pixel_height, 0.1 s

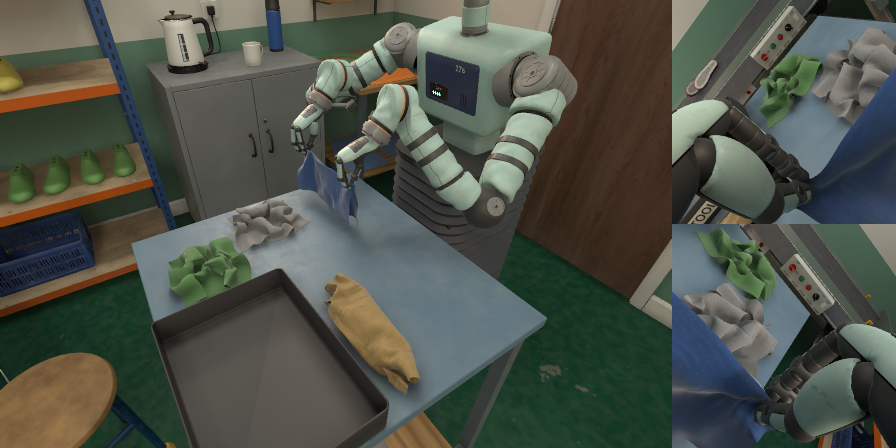R -88 440 901, -7 100 -4, -81 -8 -58, 0, tips 14 29 105, 17 39 104, 6 40 105. L 20 440 729, -7 100 -4, 88 8 46, 0, tips 13 -27 104, 17 -37 104, 3 -35 103. Base. Camera 576, -1 60 80, 100 1 0

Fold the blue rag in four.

R303150136500500500500t503528487i498484491m499493496 L345183137500500500500t503476490i498515492m501505497 B500500500
